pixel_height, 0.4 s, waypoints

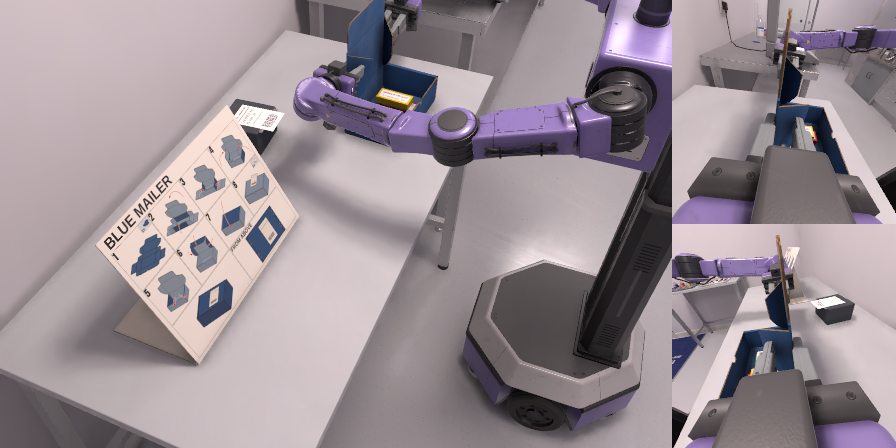R 125 880 1546, -46 21 -87, -89 -4 46, 27. L 36 881 1372, 44 21 87, 89 3 -46, 27. Base. Camera 1060, 0 72 70, 100 0 0

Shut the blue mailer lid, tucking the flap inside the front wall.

R384031180500500500499 L351068179500500500499 B500500500
